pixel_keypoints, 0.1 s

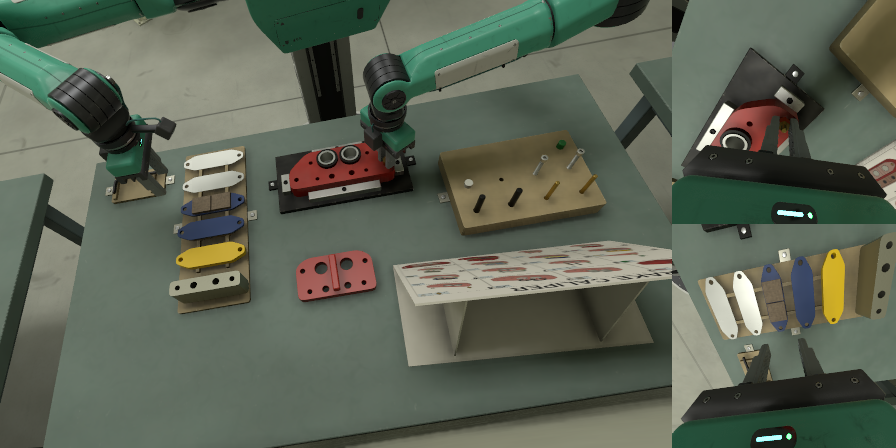R -345 -87 751, 11 45 88, 14 87 -46, 41. L 108 -139 824, 11 45 88, 59 69 -43, 14. Base. Camera 1541, -11 -45 -89

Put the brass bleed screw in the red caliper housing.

R287373500 L550344502552407505547397498 B500500500
